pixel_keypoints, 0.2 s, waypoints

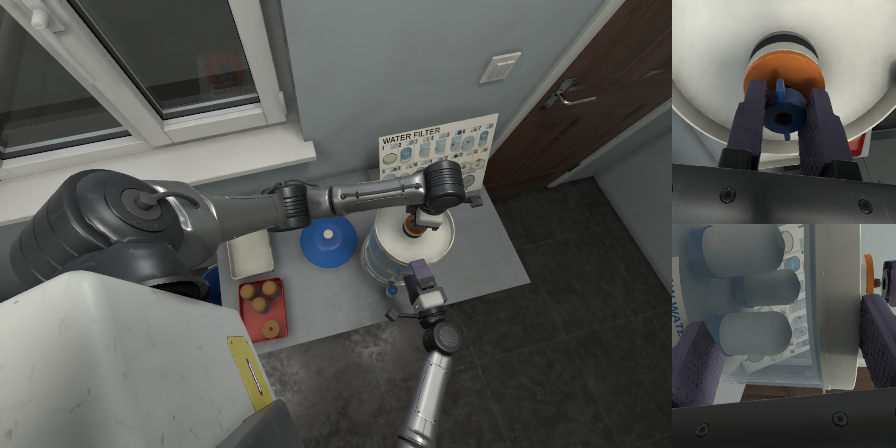R 208 129 768, -24 -83 51, -4 -52 -86, 94. L 210 -12 725, 0 36 93, -14 92 -36, 26. Base. Head 60 69. Camera 1819, 0 -36 -93

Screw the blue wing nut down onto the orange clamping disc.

R594639502573584504580559506 L596462511581504512582484507 E499500
